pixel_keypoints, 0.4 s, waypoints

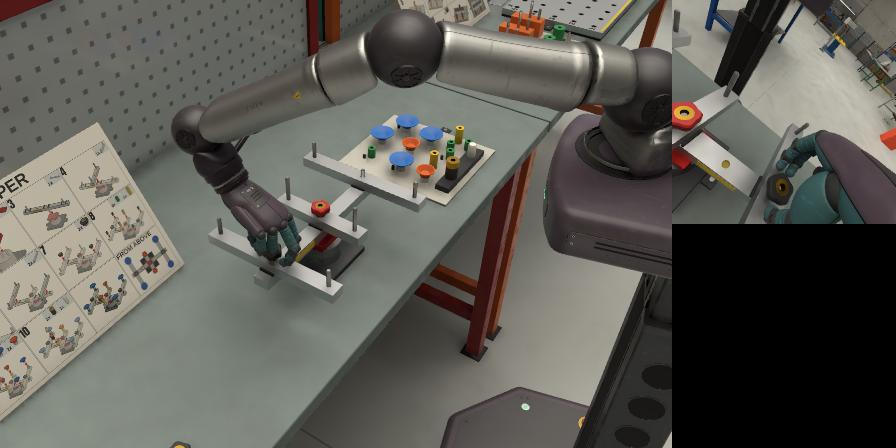R -107 44 1153, 0 76 65, 86 33 -39, 41, tips 15 19 124, 23 75 125, 6 75 125, -10 40 66, -21 39 59. Base. Camera 909, 0 -76 -65

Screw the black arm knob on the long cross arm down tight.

R430453500422531497449545503t500502500i500493500m500491500r500500500l500500500 B500500500
